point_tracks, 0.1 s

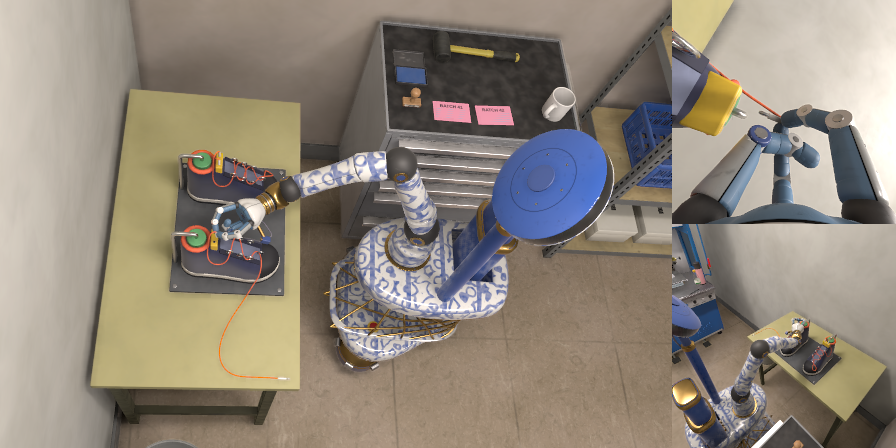R -325 25 1849, -77 50 -40, 18 -43 -89, 14, tips 0 28 103, 8 1 135, -8 1 135. Base. Camera 1962, 17 -43 -89
0: (251.3, 210.6, 1.897)
1: (214.9, 234.9, 1.864)
2: (215.2, 229.7, 1.835)
3: (0.000, 0.028, 0.103)
4: (0.008, 0.001, 0.135)
5: (-0.008, 0.001, 0.135)
base: (0.000, 0.000, 0.000)

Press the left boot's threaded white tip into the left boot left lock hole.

0: (249.9, 213.0, 1.907)
1: (213.7, 235.9, 1.866)
2: (214.1, 232.8, 1.848)
4: (-0.003, 0.000, 0.129)
5: (0.003, 0.000, 0.128)
